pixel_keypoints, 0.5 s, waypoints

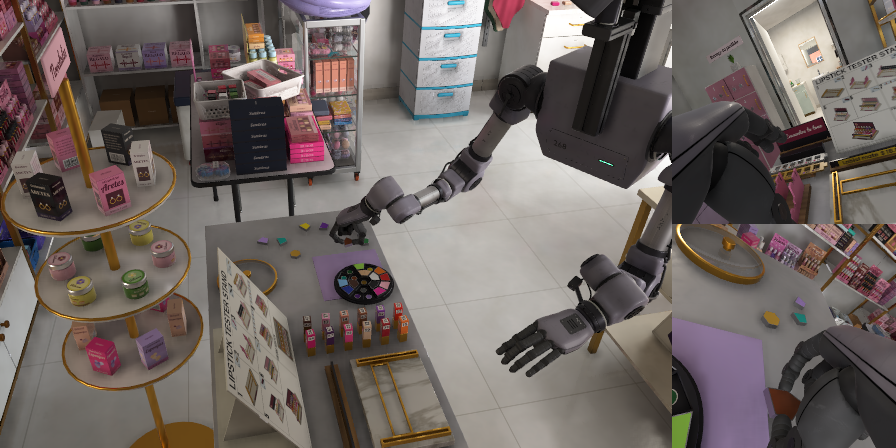R 36 59 1743, -1 82 57, -95 -18 25, 10, tips 15 28 108, 22 63 110, 5 43 65, -12 40 58, -27 37 53. L 366 258 1154, -55 70 45, 73 13 67, 96, tips 15 12 123, 26 -105 124, 5 -106 125, -16 -106 122, -40 -102 103. Base. Camera 1102, 0 -81 -58

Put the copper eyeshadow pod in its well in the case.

R518515447520568448514563451t501505498i499494498m500501498r500501499l500501499 L726635500697691501667693501 B500500500
